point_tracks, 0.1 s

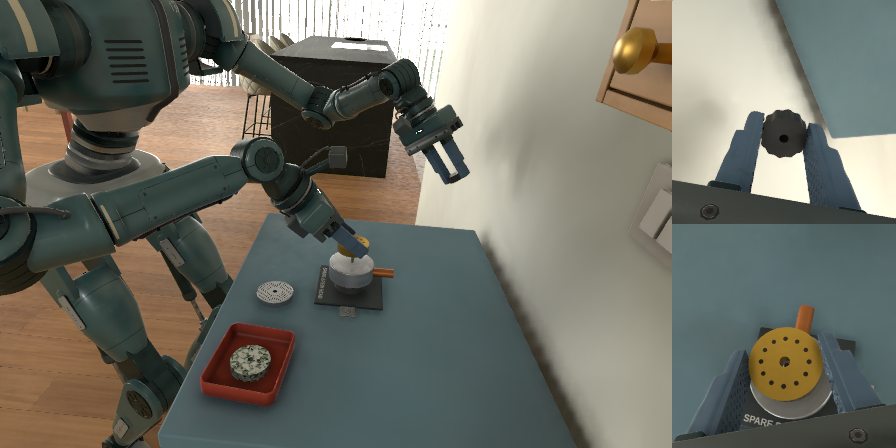R 27 27 682, 65 55 52, 30 44 -84, 51. L 229 -97 809, 54 83 13, -53 22 82, 31. Base. Camera 431, 6 -89 -46
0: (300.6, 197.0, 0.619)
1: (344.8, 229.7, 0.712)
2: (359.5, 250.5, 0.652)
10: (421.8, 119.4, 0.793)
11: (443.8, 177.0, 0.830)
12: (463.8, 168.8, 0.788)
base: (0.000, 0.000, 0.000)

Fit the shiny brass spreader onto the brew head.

0: (300.5, 200.2, 0.621)
1: (345.1, 233.0, 0.712)
2: (358.7, 252.4, 0.657)
10: (421.7, 119.2, 0.793)
11: (444.7, 176.5, 0.828)
12: (462.7, 169.0, 0.790)
